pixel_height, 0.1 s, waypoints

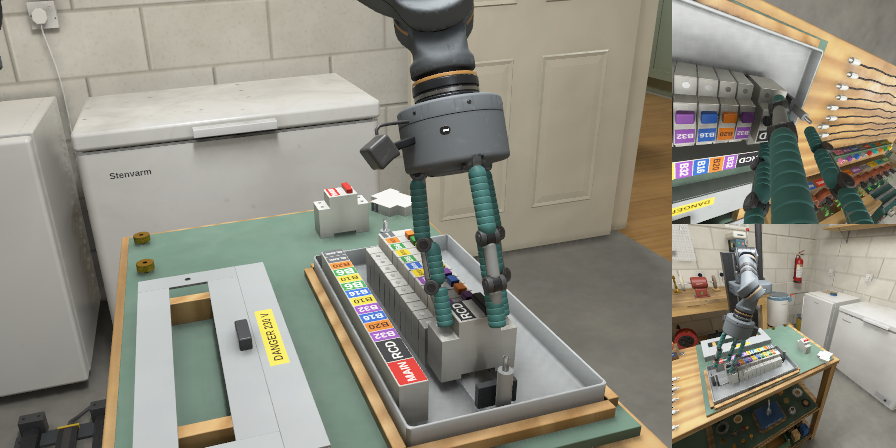R 122 326 531, 11 91 -41, 95 -21 -23, 53. Base. Camera 428, -2 40 92, 100 5 0

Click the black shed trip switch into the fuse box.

R476320088500499500490 B500500500
